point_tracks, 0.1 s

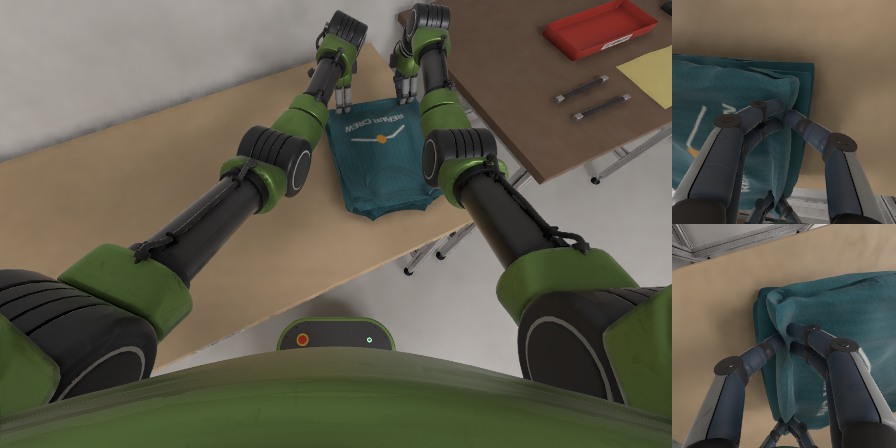R 190 -367 873, 4 55 84, 27 80 -54, 1, tips 0 -7 145, 12 11 146, -12 12 147. L 15 -333 859, 3 55 83, -18 -82 55, 1, tips 0 9 145, 12 -8 147, -12 -9 146. Base. Head 0 66. Camera 740, 0 -40 -92
0: (406.4, 55.9, 0.773)
1: (398.6, 95.5, 0.879)
2: (401.4, 99.6, 0.868)
3: (0.000, -0.007, 0.145)
4: (0.012, 0.011, 0.146)
5: (-0.012, 0.012, 0.147)
10: (339.4, 66.0, 0.759)
11: (339.5, 105.2, 0.864)
12: (340.9, 109.5, 0.853)
13: (0.000, 0.009, 0.145)
14: (0.012, -0.008, 0.147)
15: (-0.012, -0.009, 0.146)
base: (0.000, 0.000, 0.000)
head: (0.001, 1.152)

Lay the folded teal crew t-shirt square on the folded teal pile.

0: (406.1, 55.7, 0.775)
1: (398.4, 95.2, 0.880)
2: (401.1, 99.2, 0.870)
3: (0.000, -0.010, 0.144)
4: (0.012, 0.012, 0.145)
5: (-0.012, 0.013, 0.146)
10: (339.4, 65.8, 0.759)
11: (339.5, 104.9, 0.865)
12: (340.8, 109.2, 0.854)
13: (0.000, 0.012, 0.144)
14: (0.012, -0.011, 0.146)
15: (-0.012, -0.012, 0.145)
